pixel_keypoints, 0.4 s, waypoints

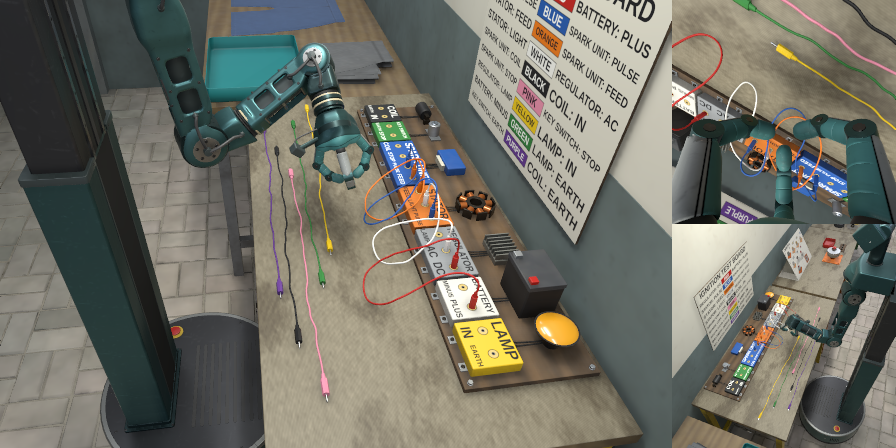R 29 -85 1080, 26 81 52, -10 -51 85, 23, tips 0 -20 137, 18 10 137, -17 10 136. Base. Camera 755, 3 -76 -65

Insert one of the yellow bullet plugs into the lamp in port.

R482395556491482515488479514t500499500i500500500m500501500
